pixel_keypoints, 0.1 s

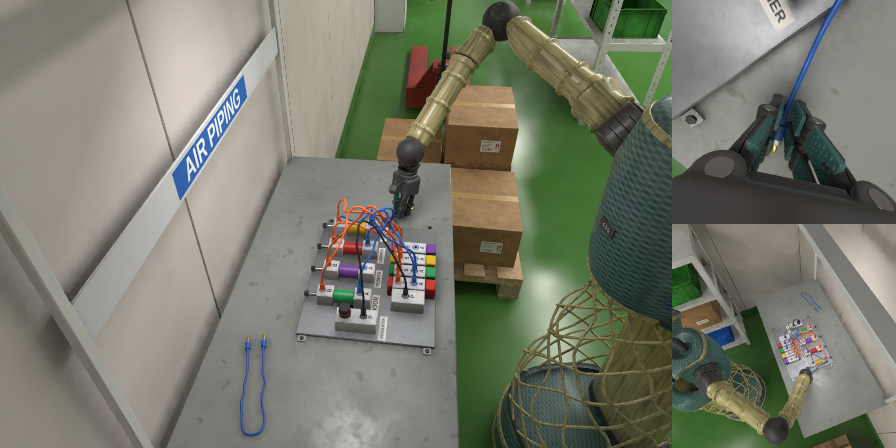R 224 -45 1697, -3 78 63, -54 -54 65, 12. Base. Camera 1078, -4 -77 -64

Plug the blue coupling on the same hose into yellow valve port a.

R570426476567470486563464481 B500500500
